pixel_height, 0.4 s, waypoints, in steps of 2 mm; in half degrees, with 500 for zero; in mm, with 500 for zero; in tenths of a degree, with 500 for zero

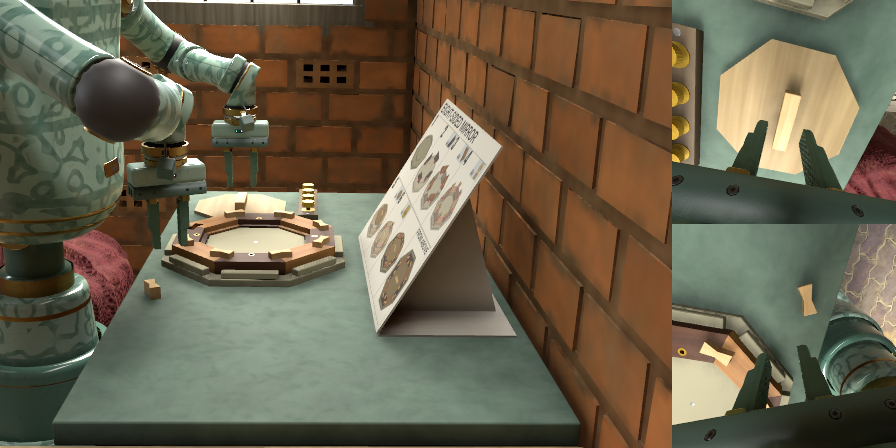R -251 393 1178, 0 100 0, -90 1 -43, 30. L -185 400 1588, 1 100 0, -100 1 -4, 37. Base. Camera 1284, 1 29 96, 100 -2 0

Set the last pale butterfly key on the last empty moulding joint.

R150257440499499500500 L241179442
